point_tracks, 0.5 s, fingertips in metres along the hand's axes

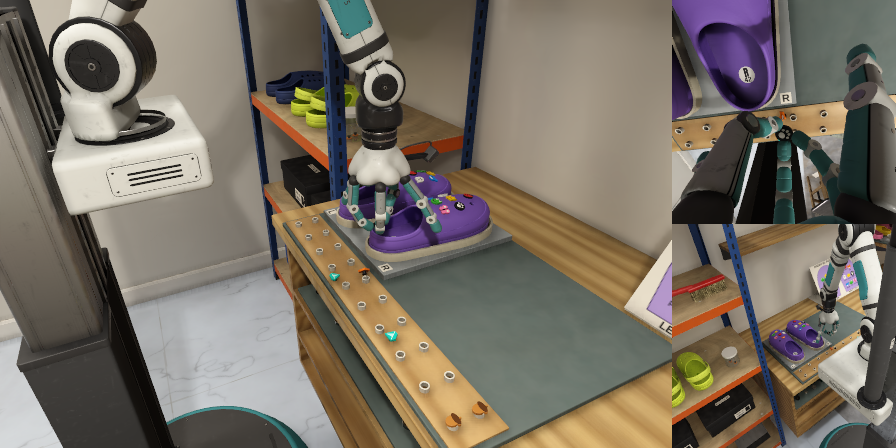R 79 -4 843, 4 87 48, -61 41 -68, 19, tips 0 -17 147, 100 -32 140, 11 14 147, -11 15 146, -100 -32 140. Base. Camera 541, -5 -87 -49
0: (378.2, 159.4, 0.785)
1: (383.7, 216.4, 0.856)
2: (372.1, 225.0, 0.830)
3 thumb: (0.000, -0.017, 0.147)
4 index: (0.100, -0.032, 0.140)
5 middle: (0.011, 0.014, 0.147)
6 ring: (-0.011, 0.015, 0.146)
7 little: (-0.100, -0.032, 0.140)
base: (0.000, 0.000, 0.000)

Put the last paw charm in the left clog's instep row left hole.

0: (378.8, 126.5, 0.896)
1: (383.4, 183.9, 0.948)
2: (383.9, 186.9, 0.925)
3 thumb: (0.000, -0.013, 0.145)
5 middle: (0.008, 0.011, 0.145)
6 ring: (-0.009, 0.012, 0.144)
